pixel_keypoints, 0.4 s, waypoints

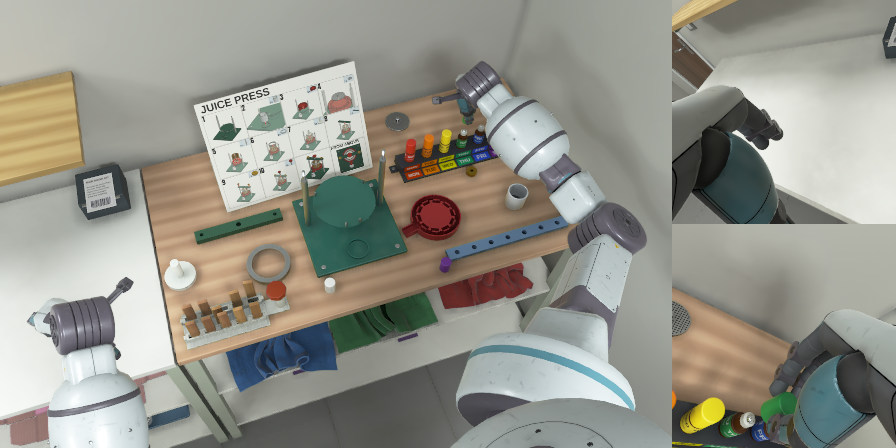R 358 -299 1650, 20 53 82, 5 -85 53, 17, tips 22 39 152, 34 76 154, 9 76 154. L -494 222 1188, 1 54 84, 91 34 -23, 119, tips 21 14 152, 30 -130 154, 6 -130 154. Base. Camera 1406, -1 -54 -84

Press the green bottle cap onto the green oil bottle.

R629291505630343508629333503t502520494i499490497m499489496 L223630500t500500500i500500500m500500500 B500500500
